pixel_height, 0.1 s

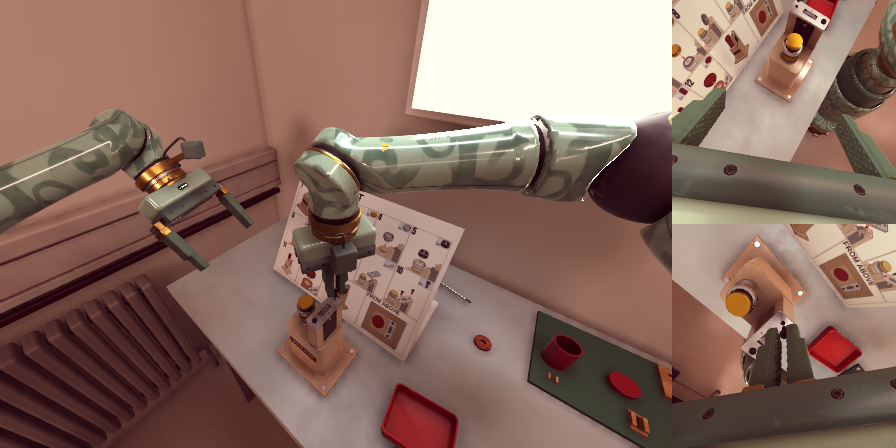R -2 329 274, 0 100 -1, 94 0 35, 8. L -195 282 339, 61 76 -21, -32 0 -95, 110. Base. Camera 543, 0 59 81, 100 0 0

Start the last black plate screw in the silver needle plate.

R334286212500500501492 L225239261 B500500500
